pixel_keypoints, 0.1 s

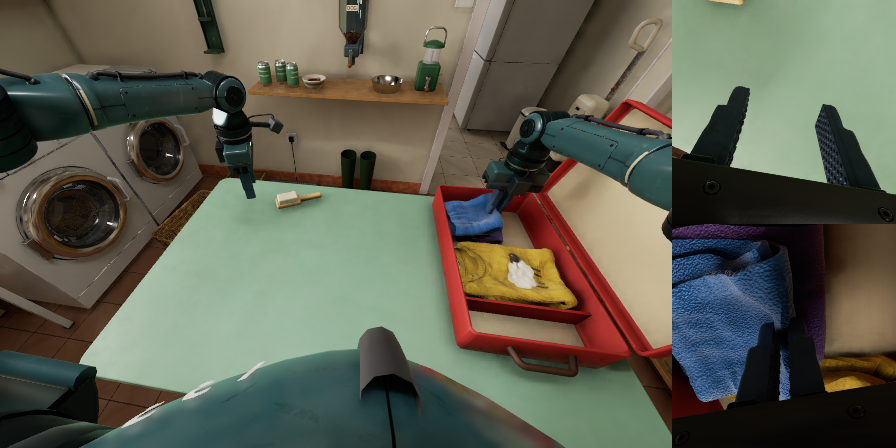R 398 -39 632, 0 69 72, 99 11 -11, 8. L -205 -92 604, -1 70 71, 22 70 -68, 50. Base. Head 9 46. Camera 507, 0 -70 -72

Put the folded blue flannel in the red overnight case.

R683418507654477505663479506 L400371500 B500500500
